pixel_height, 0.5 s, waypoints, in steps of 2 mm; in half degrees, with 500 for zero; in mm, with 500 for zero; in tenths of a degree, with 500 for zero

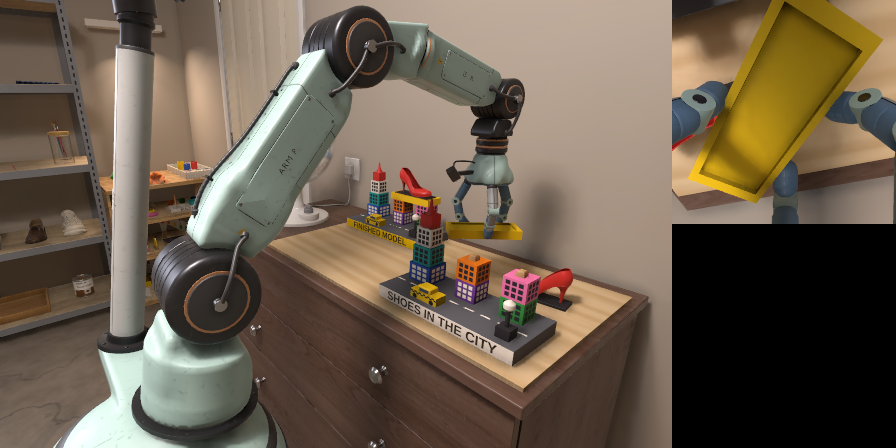R 304 255 783, -1 100 0, 12 0 99, 62, tips 0 -45 147, 30 19 146, -31 19 146. Base. Camera 1275, 0 30 95, 100 1 0

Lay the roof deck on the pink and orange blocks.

R503219530498571500484t500519496i497487498m503487498 B500500500
